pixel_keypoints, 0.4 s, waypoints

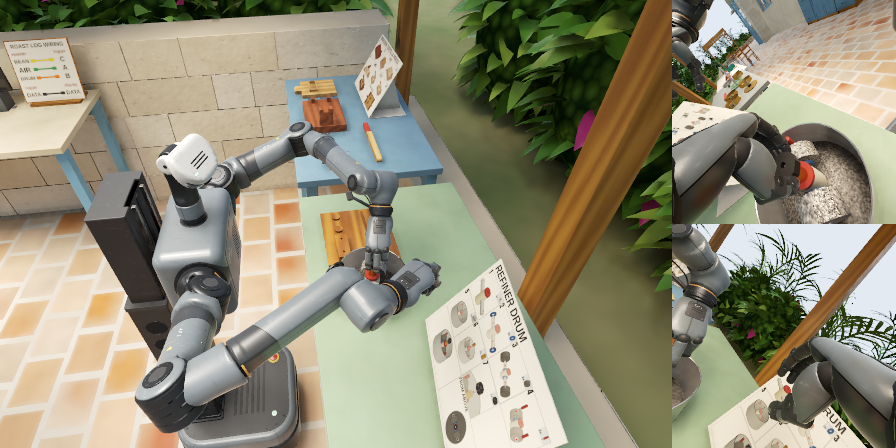R 184 139 912, 39 41 83, 63 -77 8, 36, tips 17 20 123, 26 73 125, 6 73 125, -13 41 66. L 103 104 1168, 3 73 68, 9 -68 73, 32, tips 17 -21 123, 26 -69 125, 6 -70 125, -14 -42 57. Base. Camera 1011, -2 -74 -67

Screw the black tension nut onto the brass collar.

R569567500575606501589579500t500500500i500500500m500500500r500500500 L537507503540549493530559511t501480495i499509498m500508497r500500500 B500500500
